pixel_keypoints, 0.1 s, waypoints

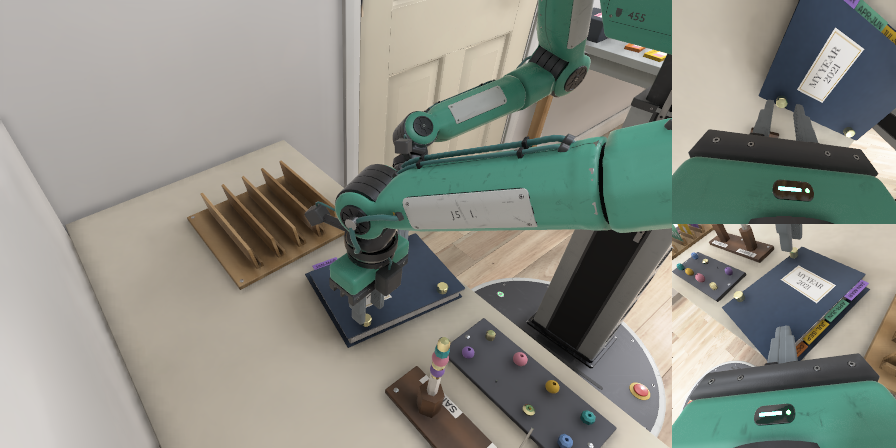R 122 26 825, -15 96 -22, -98 -12 16, 0. L 49 126 680, 2 74 67, 73 -47 49, 30. Base. Camera 617, -2 -74 -67

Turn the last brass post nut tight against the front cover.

R572430502570522503559520503 L532539500541608500518636500 B500500500
